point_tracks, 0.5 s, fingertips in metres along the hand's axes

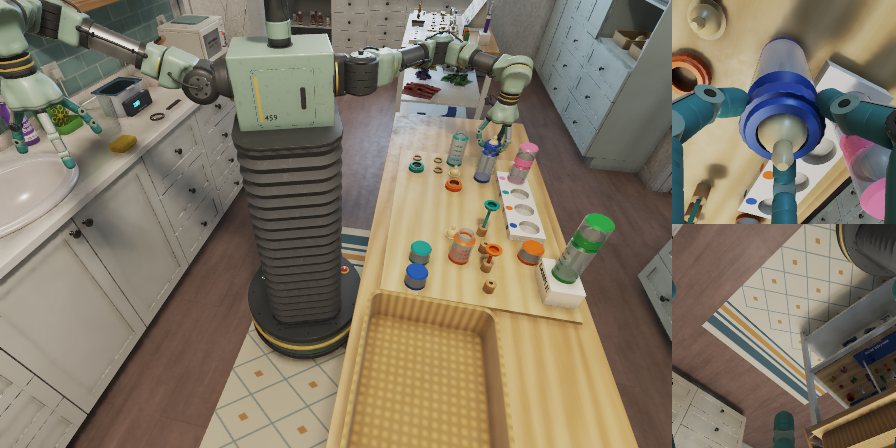R -579 -168 751, 1 73 68, 99 -8 8, 142, tips 0 -82 147, 71 41 147, -71 41 147. L 535 -272 1204, 1 73 68, 71 -48 51, 51, tips 0 32 146, 29 -17 146, -30 -17 146. Base. Camera 780, 0 -73 -68
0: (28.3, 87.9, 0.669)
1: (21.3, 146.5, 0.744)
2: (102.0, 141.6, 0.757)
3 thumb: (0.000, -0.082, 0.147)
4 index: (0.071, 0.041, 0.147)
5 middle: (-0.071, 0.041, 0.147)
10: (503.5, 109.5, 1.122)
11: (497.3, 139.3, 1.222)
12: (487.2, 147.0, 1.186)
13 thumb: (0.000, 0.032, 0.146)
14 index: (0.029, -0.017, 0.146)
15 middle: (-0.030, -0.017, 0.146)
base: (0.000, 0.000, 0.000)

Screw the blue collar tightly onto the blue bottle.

0: (28.7, 88.2, 0.670)
1: (21.8, 146.8, 0.745)
2: (102.3, 141.8, 0.758)
10: (503.5, 110.6, 1.124)
11: (500.6, 146.4, 1.194)
12: (484.0, 141.8, 1.216)
13 thumb: (0.000, 0.012, 0.139)
14 index: (0.001, -0.003, 0.133)
15 middle: (-0.001, -0.004, 0.133)
